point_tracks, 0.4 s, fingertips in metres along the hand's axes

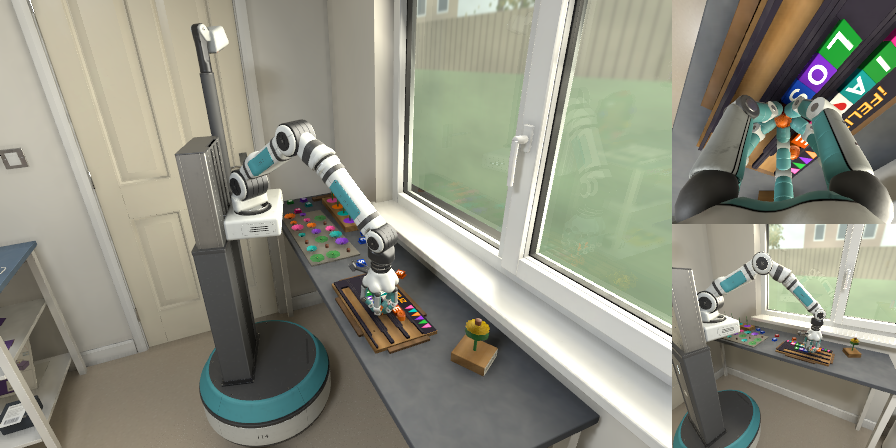R 136 258 1174, 4 87 49, 100 -5 1, 16, tips 0 -17 146, 14 -5 145, 9 13 146, -10 13 147, -16 -6 146. Base. Camera 776, -6 -90 -42
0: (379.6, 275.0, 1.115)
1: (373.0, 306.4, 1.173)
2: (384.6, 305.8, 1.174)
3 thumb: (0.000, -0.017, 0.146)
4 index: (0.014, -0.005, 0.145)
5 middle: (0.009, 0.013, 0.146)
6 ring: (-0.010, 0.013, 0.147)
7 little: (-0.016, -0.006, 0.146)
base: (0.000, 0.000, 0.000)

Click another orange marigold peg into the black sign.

0: (379.6, 273.9, 1.114)
1: (372.9, 305.6, 1.172)
2: (385.0, 304.9, 1.172)
3 thumb: (0.000, -0.018, 0.146)
4 index: (0.015, -0.005, 0.146)
5 middle: (0.009, 0.012, 0.146)
6 ring: (-0.011, 0.013, 0.146)
7 little: (-0.017, -0.006, 0.146)
